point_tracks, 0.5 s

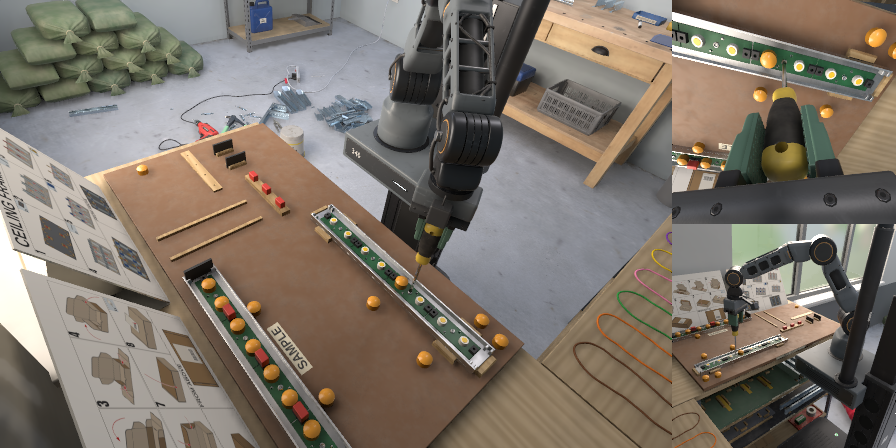R 167 15 676, -9 71 70, 90 36 -25, 31. Base. Camera 680, 9 -70 -71
0: (452.7, 176.9, 0.591)
1: (417.8, 226.4, 0.682)
2: (446.1, 237.2, 0.669)
base: (0.000, 0.000, 0.000)

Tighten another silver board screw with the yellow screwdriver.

0: (452.5, 180.9, 0.594)
1: (427.4, 226.4, 0.693)
2: (435.8, 243.8, 0.665)
